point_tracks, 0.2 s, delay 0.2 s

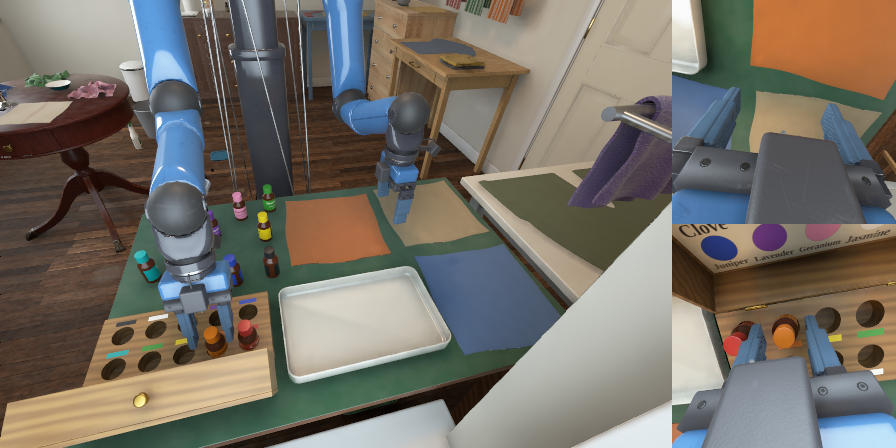R -208 184 514, 6 92 38, -97 14 -20, 46. L 132 -47 740, -3 74 67, -25 -65 71, 94. Base. Camera 569, 3 -74 -67
0: (194.0, 271.3, 0.469)
1: (231.1, 329.3, 0.521)
2: (189.3, 337.7, 0.507)
10: (398.6, 159.6, 0.659)
11: (381.6, 189.9, 0.780)
12: (399.6, 218.9, 0.699)
base: (0.000, 0.000, 0.000)

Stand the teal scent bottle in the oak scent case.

0: (191.1, 265.4, 0.461)
1: (229.1, 324.8, 0.513)
2: (186.6, 333.3, 0.499)
10: (398.6, 159.8, 0.659)
11: (381.6, 190.0, 0.780)
12: (399.6, 219.0, 0.699)
